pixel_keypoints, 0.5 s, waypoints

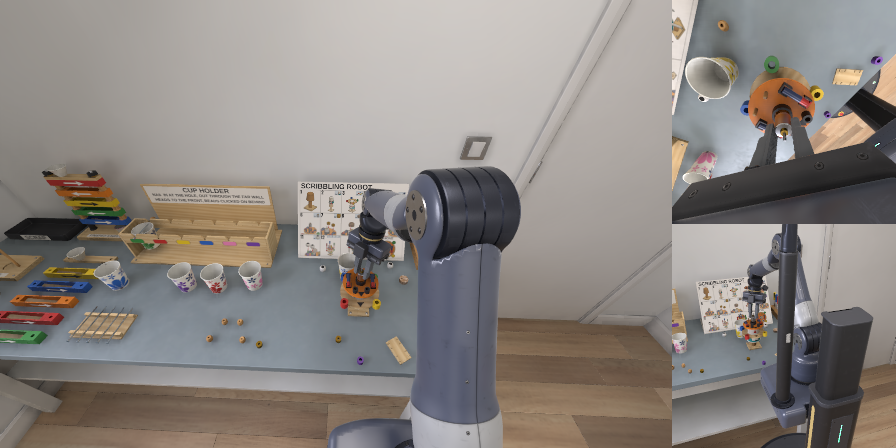R 75 138 738, -13 84 52, 74 43 -51, 22. Base. Camera 1528, 0 -76 -65

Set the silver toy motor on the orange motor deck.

R533521508522569498528574514 B500500500
